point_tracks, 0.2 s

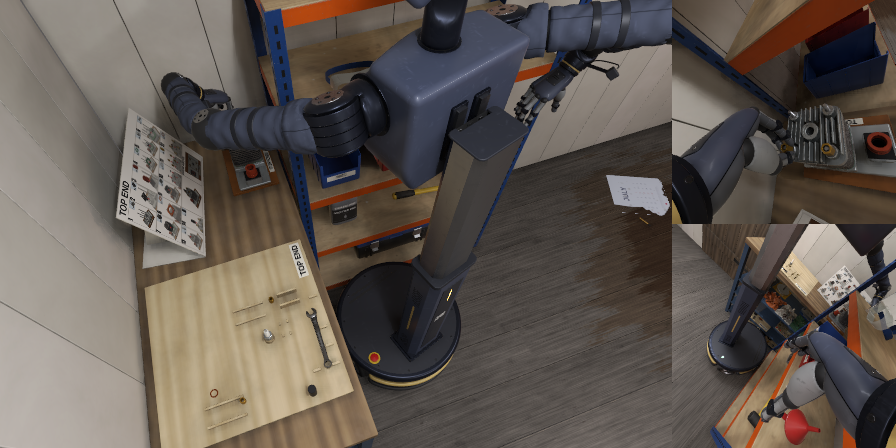R 602 -321 1258, 3 55 83, -88 41 -24, 96, tips 15 -12 123, 21 106 124, 4 106 125, -13 107 122, -28 104 102. L -360 -334 1376, 3 55 84, -67 64 -39, 5, tips 16 -36 124, 24 -56 125, 6 -56 124, -10 -43 56, -22 -42 51. Base. Camera 1135, -4 -55 -83
0: (554.5, 80.9, 1.158)
1: (553.4, 107.8, 1.272)
2: (523.3, 121.6, 1.244)
3: (0.015, -0.012, 0.123)
4: (0.021, 0.106, 0.124)
5: (0.004, 0.106, 0.125)
6: (-0.013, 0.107, 0.122)
7: (-0.028, 0.104, 0.102)
10: (213.9, 90.0, 1.276)
11: (220.8, 122.0, 1.371)
12: (226.8, 117.8, 1.381)
13: (0.016, -0.036, 0.124)
14: (0.024, -0.056, 0.125)
15: (0.006, -0.056, 0.124)
16: (-0.010, -0.043, 0.056)
17: (-0.022, -0.042, 0.051)
base: (0.000, 0.000, 0.000)

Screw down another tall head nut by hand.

0: (554.2, 80.6, 1.159)
1: (553.1, 107.6, 1.273)
2: (523.1, 121.3, 1.245)
10: (213.8, 89.0, 1.278)
11: (220.5, 121.7, 1.372)
12: (227.4, 116.5, 1.385)
13: (0.016, -0.034, 0.124)
14: (0.024, -0.060, 0.125)
15: (0.006, -0.060, 0.124)
16: (-0.010, -0.042, 0.056)
17: (-0.021, -0.041, 0.052)
